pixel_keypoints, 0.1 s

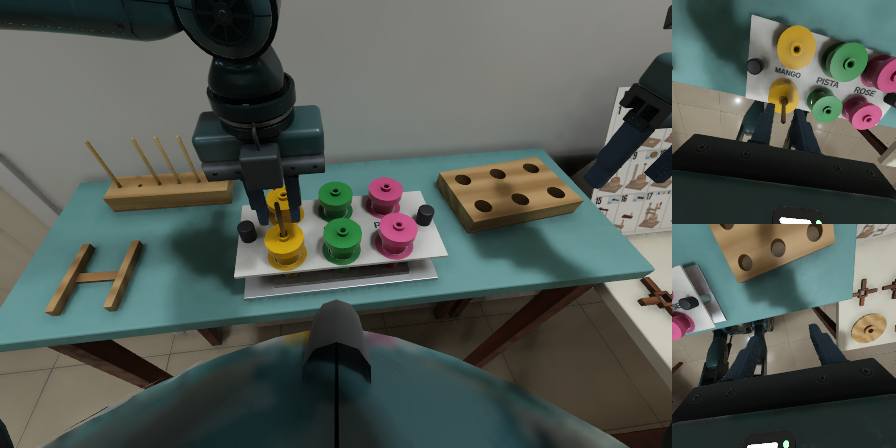R 334 -58 336, 0 65 76, 99 -9 8, 68. L -68 -15 354, 0 64 77, 99 -9 8, 26. Base. Head 0 50. Camera 417, 0 -64 -77

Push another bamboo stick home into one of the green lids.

R881254500 L422343498462477498423482498 B500500500
